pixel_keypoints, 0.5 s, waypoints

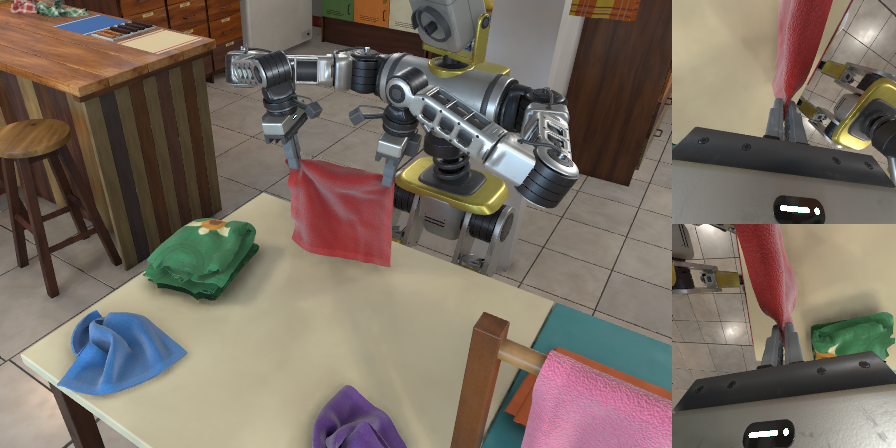R -89 -136 1245, 17 80 58, -37 60 -71, 5. L 108 -93 1179, -10 73 67, 37 -60 71, 5. Base. Camera 1659, 1 -83 -56

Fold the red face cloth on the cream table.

R433312549448382544444388548 L540339544533408539531415543 B500500500
